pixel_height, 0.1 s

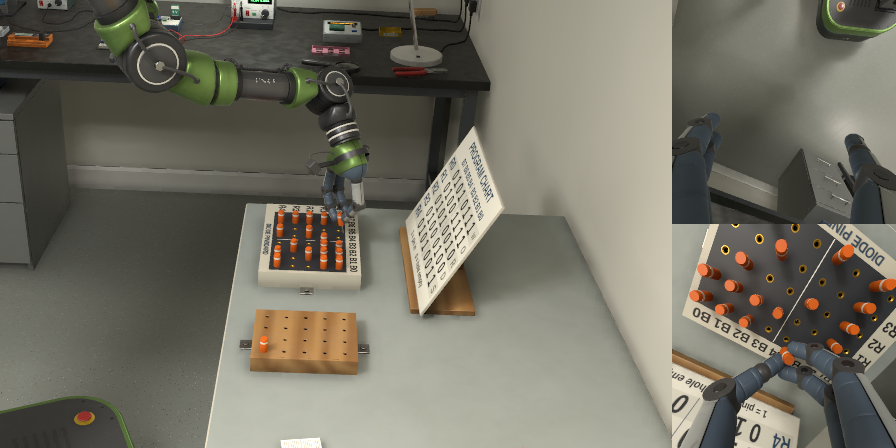R 55 813 1550, 0 100 0, -59 0 81, 0, tips 0 -7 143, 12 12 147, -12 0 142. L -454 757 2269, 0 100 0, -91 0 -41, 126, tips 0 75 145, 12 -74 147, -12 -74 147. Base. Camera 895, 2 47 88, 100 -5 0

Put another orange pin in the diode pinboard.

R340216078500500500500t500516491i500475488m500494497 L141053138 B500500500
